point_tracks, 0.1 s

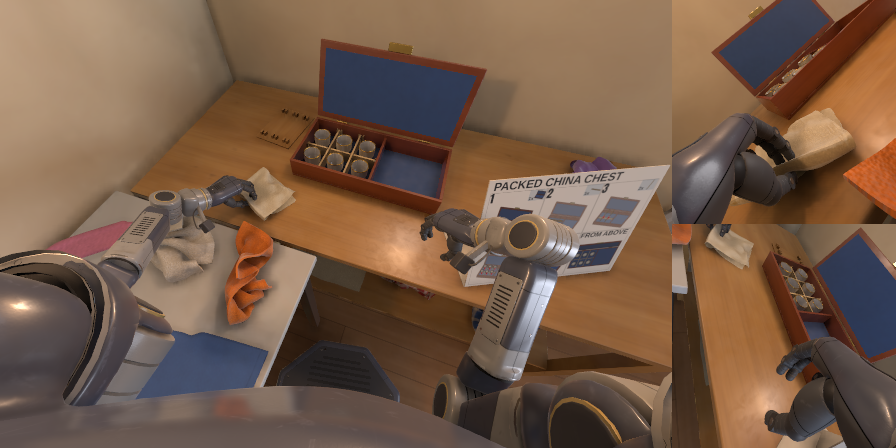R 232 50 606, 0 52 86, -44 -77 46, 46, tips 14 16 124, 24 77 125, 7 77 125, -10 40 66, -21 39 60. L -275 -77 828, 29 20 93, -63 78 3, 11, tips 15 -35 124, 23 -61 125, 6 -60 125, -10 -40 63, -21 -39 57. Base. Head 9 59. Camera 1477, 0 -52 -86
0: (455.6, 216.4, 0.503)
1: (444.0, 256.1, 0.591)
2: (426.5, 233.2, 0.621)
3: (0.014, 0.016, 0.124)
4: (0.024, 0.077, 0.125)
5: (0.007, 0.077, 0.125)
6: (-0.010, 0.040, 0.066)
7: (-0.021, 0.039, 0.060)
10: (221.7, 186.0, 0.716)
11: (245.2, 202.5, 0.829)
12: (251.2, 195.0, 0.828)
13: (0.015, -0.035, 0.124)
14: (0.023, -0.061, 0.125)
15: (0.006, -0.060, 0.125)
16: (-0.010, -0.040, 0.063)
17: (-0.021, -0.039, 0.057)
base: (0.000, 0.000, 0.000)
head: (0.157, 1.024)

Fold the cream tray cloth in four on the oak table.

0: (455.7, 216.5, 0.503)
1: (444.1, 256.1, 0.591)
2: (426.5, 233.2, 0.621)
3: (0.015, 0.017, 0.124)
4: (0.024, 0.076, 0.125)
10: (221.0, 186.0, 0.716)
11: (243.6, 203.9, 0.828)
12: (251.8, 193.4, 0.827)
13: (0.014, -0.027, 0.124)
14: (0.023, -0.065, 0.126)
15: (0.006, -0.065, 0.125)
16: (-0.010, -0.040, 0.066)
17: (-0.021, -0.039, 0.059)
